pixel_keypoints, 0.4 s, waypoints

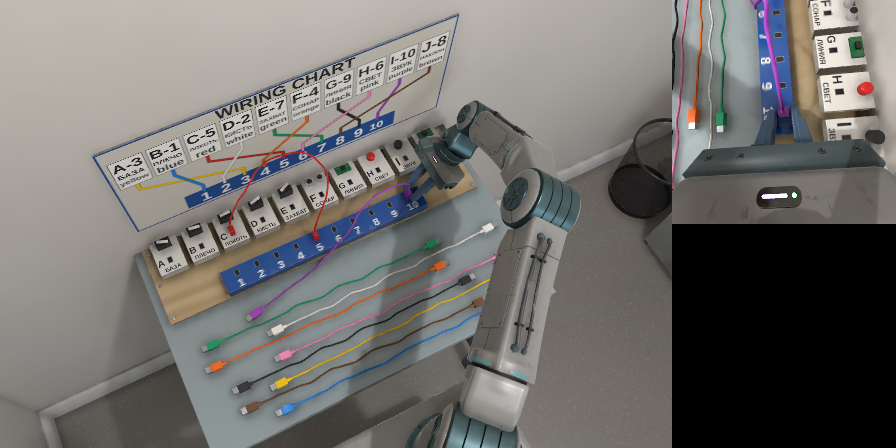R 170 -75 1484, -52 58 63, -44 -81 38, 22. Base. Camera 1358, 1 -43 -90

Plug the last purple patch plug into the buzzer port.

R632354448600423448592401452 B500500500
